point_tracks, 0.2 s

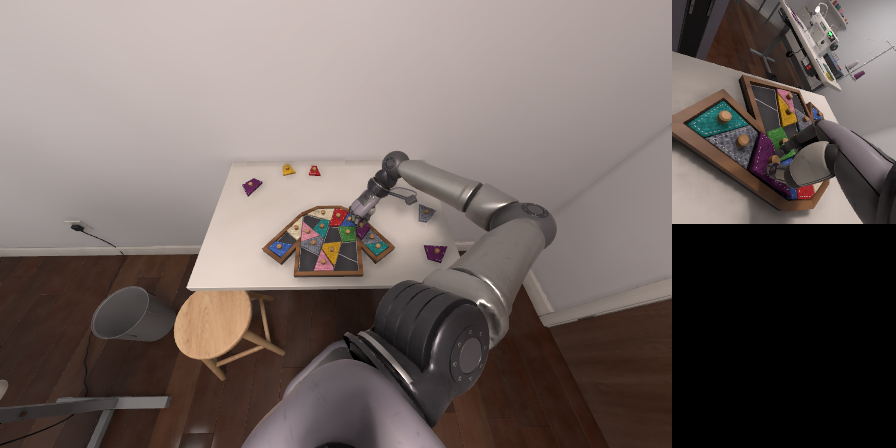R 77 0 682, 0 56 83, -85 43 -29, 3, tips 13 27 105, 13 49 106, 6 37 56, -8 35 50. Base. Head -40 55. Camera 602, 0 -57 -82
0: (364.4, 196.8, 0.583)
1: (363.2, 221.2, 0.686)
2: (357.0, 224.5, 0.679)
3: (0.013, 0.027, 0.105)
4: (0.013, 0.049, 0.106)
5: (0.006, 0.037, 0.056)
6: (-0.008, 0.035, 0.050)
base: (0.000, 0.000, 0.000)
head: (-0.699, 0.967)

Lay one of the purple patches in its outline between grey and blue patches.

0: (364.1, 198.1, 0.587)
1: (362.6, 222.4, 0.689)
2: (357.2, 225.2, 0.683)
3: (0.015, 0.034, 0.103)
4: (0.014, 0.043, 0.104)
head: (-0.697, 0.967)
